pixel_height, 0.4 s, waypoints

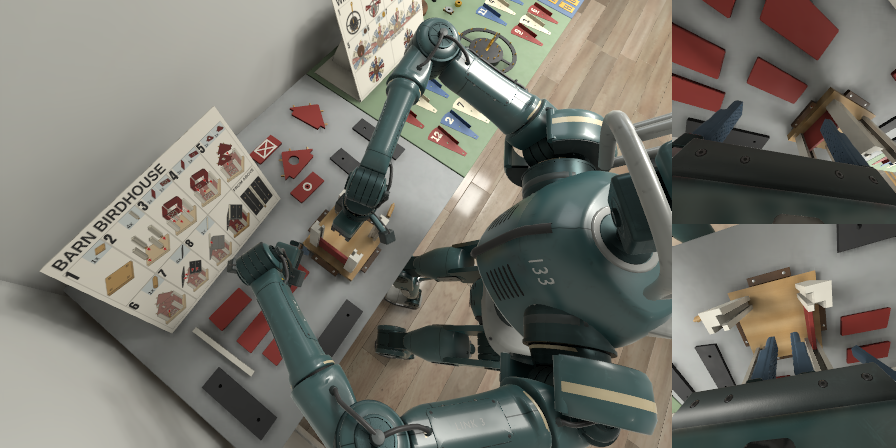R 105 707 273, 1 100 -1, -60 0 -80, 20. L -20 737 164, 26 96 13, 31 -21 93, 110. Base. Camera 819, 9 92 37, 99 -10 0

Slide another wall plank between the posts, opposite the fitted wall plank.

R349228112 L289275069490536532500 B500500500
